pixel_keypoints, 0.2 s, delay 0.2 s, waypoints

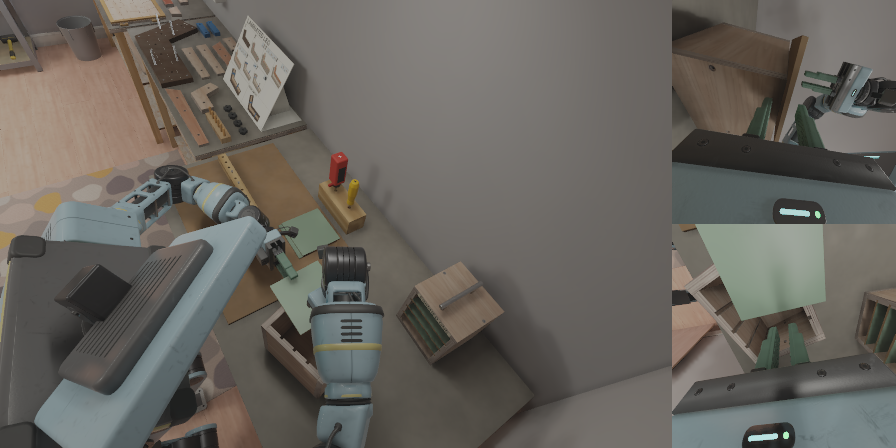R -9 200 762, -11 61 79, 82 -40 42, 14. L -110 136 866, 57 69 -44, 11 -60 -80, 34. Base. Camera 944, 11 -60 -79

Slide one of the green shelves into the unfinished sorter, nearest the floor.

R501596499489639500501627500 L434529499457578515457584484 B500500500
